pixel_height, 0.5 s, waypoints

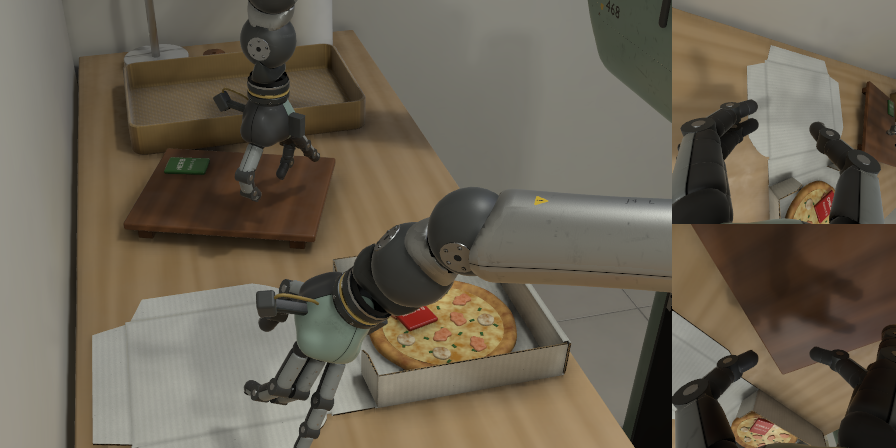R -108 698 1140, -5 100 0, 48 2 88, 56, tips 0 -38 134, 23 102 129, 0 36 136, -23 101 131. L -75 650 713, -61 74 30, -8 -43 90, 59, tips 0 40 145, 23 -38 146, 0 -37 146, -23 -103 129. Base. Camera 791, -1 56 83, 100 1 0

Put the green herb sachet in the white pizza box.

R190141094513458528501t500500500i500500501m500500500r500502498 L271353141500500500501t500500500i500500500m500499500r500500500 B500500500
